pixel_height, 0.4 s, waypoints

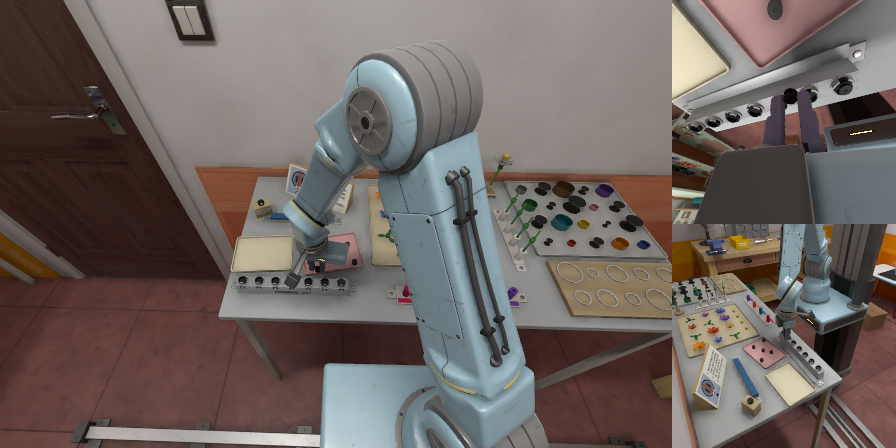R -51 618 376, -1 100 0, 98 1 -18, 14. Base. Camera 698, 0 77 63, 100 0 0

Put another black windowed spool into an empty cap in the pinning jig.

R320275078499484500499
